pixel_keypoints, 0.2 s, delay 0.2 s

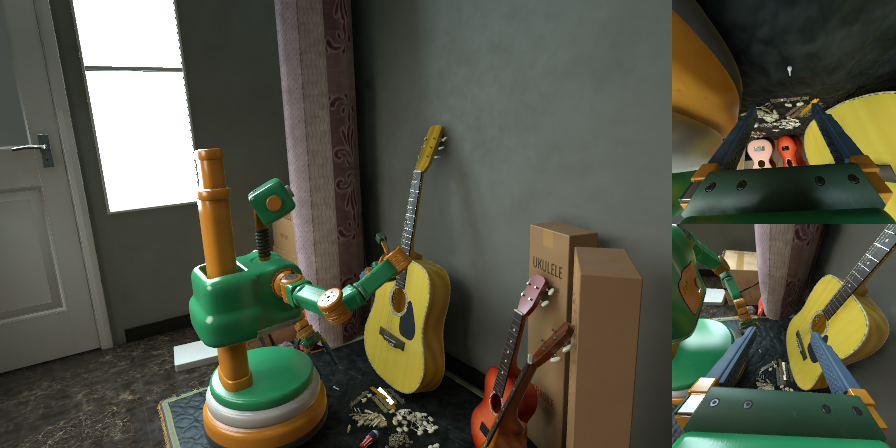R 126 156 1299, -16 28 95, 97 -15 21, 80. L -30 552 1617, 57 78 -26, 62 -19 76, 80. Camera 957, -7 -98 -19

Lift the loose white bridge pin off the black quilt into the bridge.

R550576504525589504554580504 L475680503
